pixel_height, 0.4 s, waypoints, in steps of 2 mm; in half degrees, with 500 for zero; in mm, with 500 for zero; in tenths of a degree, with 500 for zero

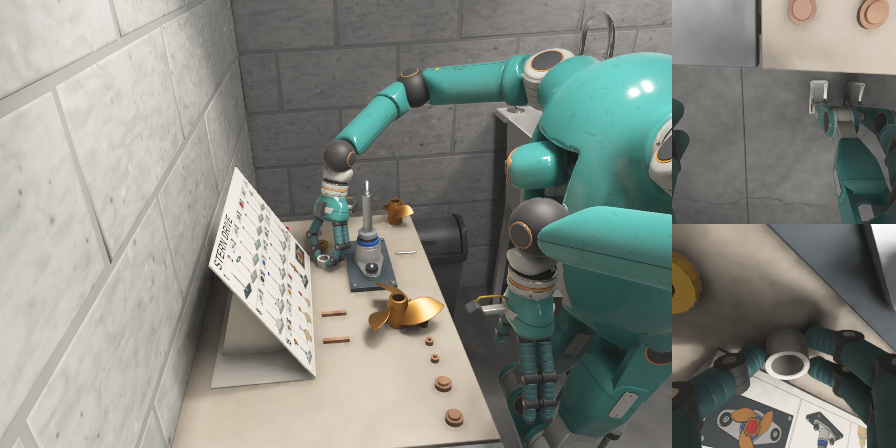R -60 631 1014, -19 95 -25, 75 -2 -66, 27, tips 0 -21 146, 12 22 147, -12 23 147. L 231 546 547, 0 100 0, -5 0 100, 126, tips 0 75 145, 12 -74 147, -12 -74 147. Base. Camera 1453, -3 47 88, 100 5 0

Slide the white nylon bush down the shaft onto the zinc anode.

R324256411500500500481t500506499i500495500m500490498 B500500500
